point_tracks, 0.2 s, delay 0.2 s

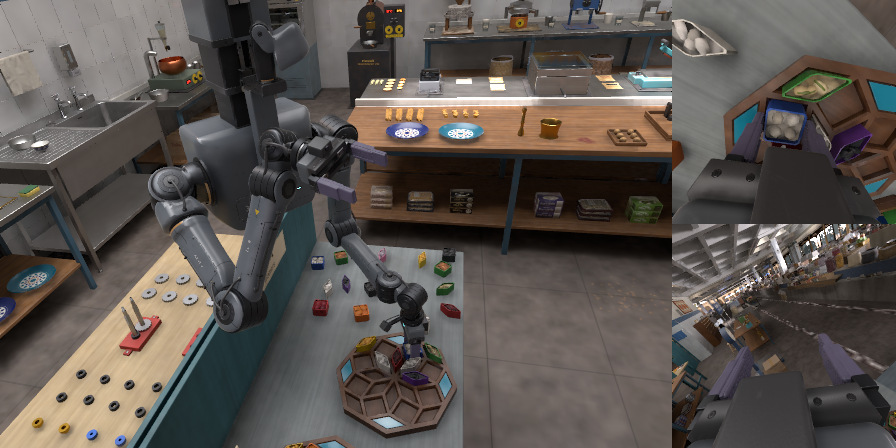R 53 -86 790, 80 34 -50, -58 68 -46, 94. L 237 386 1376, 9 83 55, 15 53 -83, 55. Base. Camera 1143, -8 -83 -55
0: (312.8, 157.2, 0.850)
1: (381.3, 155.9, 0.816)
2: (346.6, 195.8, 0.764)
10: (411.1, 319.0, 1.311)
11: (414.4, 355.8, 1.345)
12: (407.3, 337.4, 1.408)
base: (0.000, 0.000, 0.000)

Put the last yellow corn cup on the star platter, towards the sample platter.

0: (312.8, 157.1, 0.850)
1: (381.2, 155.8, 0.816)
2: (346.5, 195.6, 0.764)
10: (411.4, 313.2, 1.299)
11: (414.3, 349.2, 1.337)
12: (408.0, 333.3, 1.392)
